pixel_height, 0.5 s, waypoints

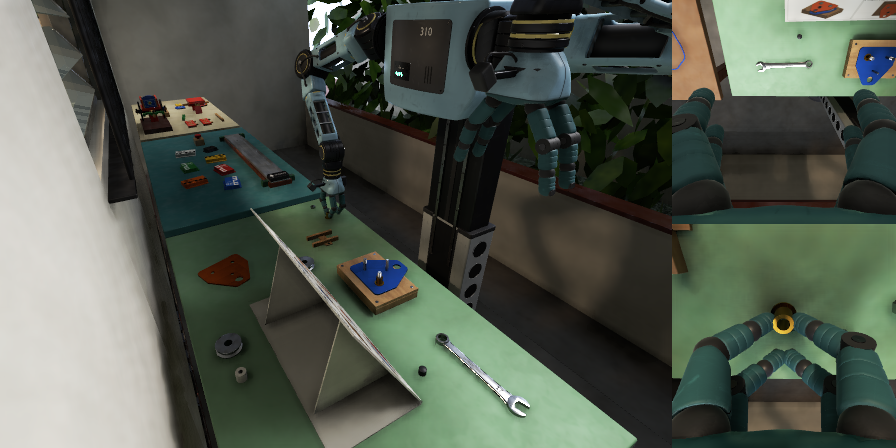R -24 592 1103, 0 100 0, -50 0 87, 11, tips 19 -14 131, 19 13 131, -19 6 130, -19 -6 130. L 221 169 436, 0 100 0, -48 0 88, 112, tips 19 66 131, 19 -66 131, -19 -66 131, -19 66 131. Base. Camera 620, -1 50 86, 100 2 0

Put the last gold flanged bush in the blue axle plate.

R337200098500464500489t500509497i500486494m500489495r500511495 L508163451500500500500 B500500500
